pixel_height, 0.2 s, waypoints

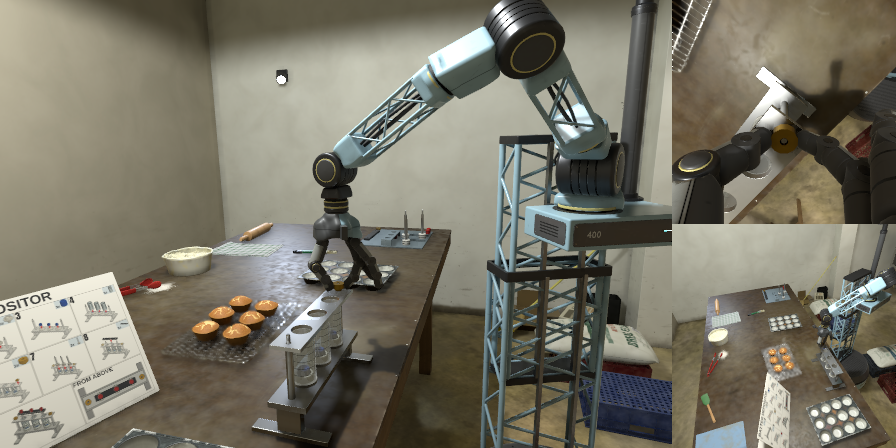R -6 354 1031, -1 100 0, 96 1 28, 23, tips 0 -24 175, 30 102 174, 0 22 178, -30 95 176. Base. Camera 566, -1 20 98, 100 3 0

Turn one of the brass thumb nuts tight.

R337280212499539500485t500518492i500506496m500470486r500500500 B500500500
